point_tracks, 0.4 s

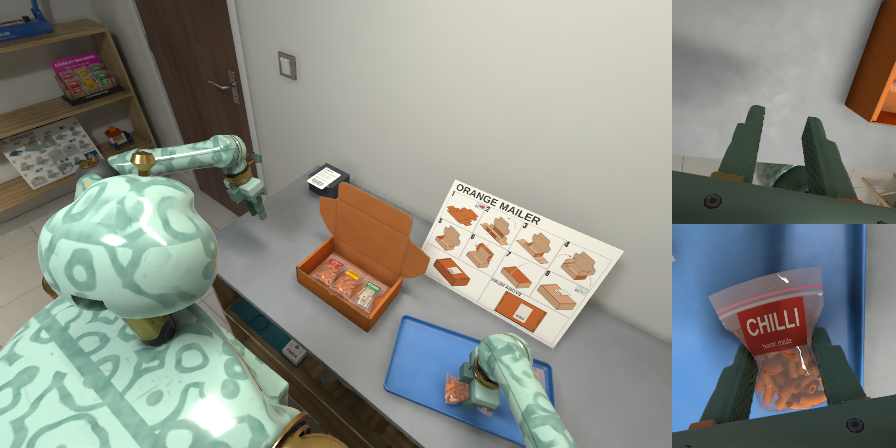R 307 391 760, -3 70 71, -29 68 -68, 42. L -225 -31 951, 21 71 67, 78 29 -56, 30. Base. Camera 1657, 2 -70 -71
0: (486.7, 372.5, 0.675)
1: (468.1, 378.7, 0.781)
2: (467.6, 406.2, 0.739)
10: (240.2, 178.8, 0.871)
11: (262.8, 214.6, 0.937)
12: (251.5, 209.9, 0.965)
base: (0.000, 0.000, 0.000)

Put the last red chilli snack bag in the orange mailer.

0: (498.7, 359.6, 0.629)
1: (477.4, 368.1, 0.735)
2: (477.4, 396.6, 0.693)
10: (240.1, 178.8, 0.871)
11: (262.7, 214.6, 0.937)
12: (251.4, 209.9, 0.965)
